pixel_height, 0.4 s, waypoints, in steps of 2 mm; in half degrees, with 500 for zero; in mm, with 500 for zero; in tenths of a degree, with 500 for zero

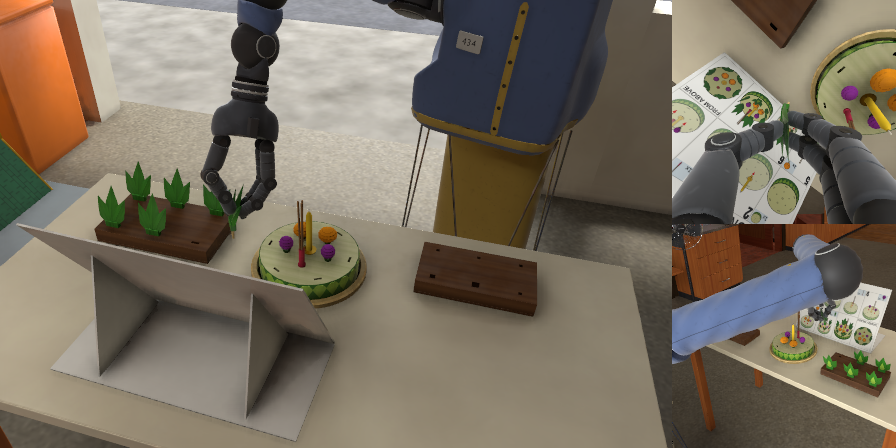R -160 558 792, -14 91 -38, 91 27 32, 0, tips 0 -11 176, 15 11 178, -15 9 177. Base. Camera 1542, 1 60 80, 100 -2 0

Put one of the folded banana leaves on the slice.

R265201505501551499500t500522489i500481491m500484493 B500500500
